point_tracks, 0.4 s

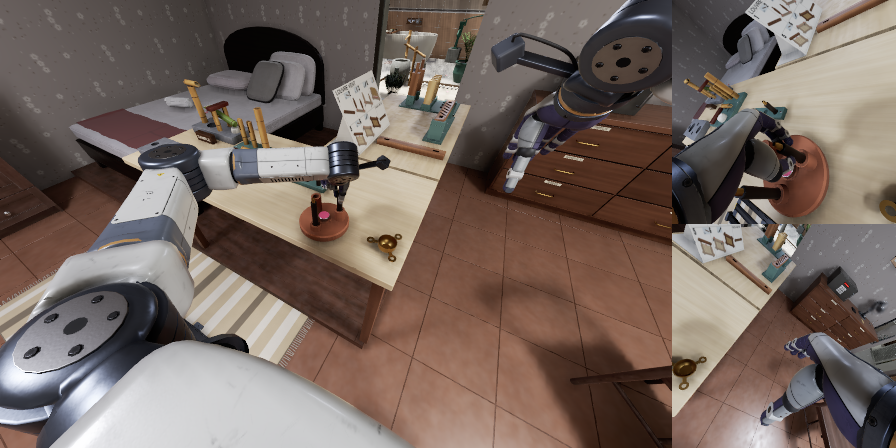R 311 -99 397, 0 70 72, 50 -62 60, 96, tips 15 -12 123, 21 106 124, 4 106 125, -13 107 122, -28 104 102. L 11 -85 692, 1 64 77, 19 75 -63, 15, tips 15 -31 124, 24 -61 126, 7 -61 125, -10 -43 56, -22 -42 51. Camera 558, 0 -69 -72
0: (558.9, 91.4, 0.311)
1: (509.0, 183.9, 0.362)
2: (511.2, 152.9, 0.432)
3: (0.015, -0.012, 0.123)
4: (0.021, 0.106, 0.124)
5: (0.004, 0.106, 0.125)
6: (-0.013, 0.107, 0.122)
7: (-0.028, 0.104, 0.102)
10: (338.6, 162.6, 0.600)
11: (339.8, 199.4, 0.681)
12: (337.6, 191.9, 0.703)
13: (0.015, -0.031, 0.124)
14: (0.024, -0.061, 0.126)
15: (0.007, -0.061, 0.125)
16: (-0.010, -0.043, 0.056)
17: (-0.022, -0.042, 0.051)

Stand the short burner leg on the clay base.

0: (559.0, 91.3, 0.311)
1: (509.1, 183.8, 0.362)
2: (511.3, 152.8, 0.432)
10: (338.7, 156.7, 0.588)
11: (340.2, 195.7, 0.666)
12: (337.4, 186.6, 0.693)
13: (0.015, -0.028, 0.124)
14: (0.024, -0.066, 0.126)
15: (0.007, -0.065, 0.125)
16: (-0.010, -0.040, 0.060)
17: (-0.022, -0.041, 0.053)
